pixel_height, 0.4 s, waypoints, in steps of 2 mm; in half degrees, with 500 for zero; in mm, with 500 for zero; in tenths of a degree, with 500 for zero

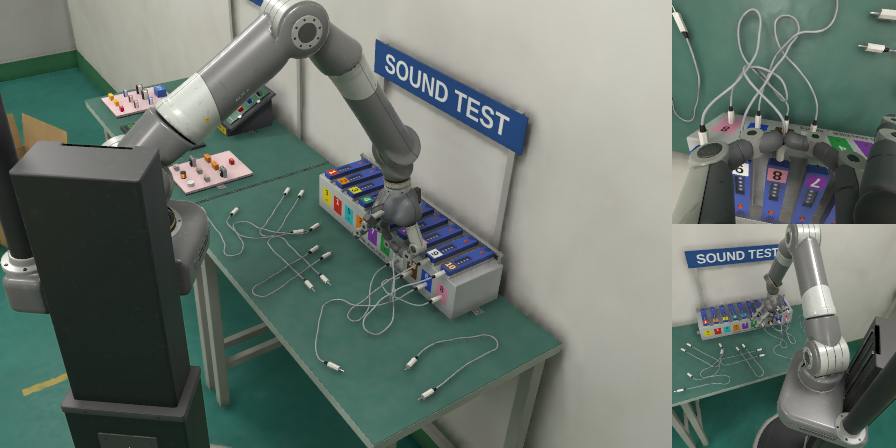R 165 997 1334, 9 99 -4, -61 9 78, 0, tips 0 -13 158, 30 123 158, 0 10 160, -30 125 157. Base. Camera 1912, 1 57 82, 100 -1 0

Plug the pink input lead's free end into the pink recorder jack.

R399252457500500500499t500504498i500498502m500493497r500495505 B500500500
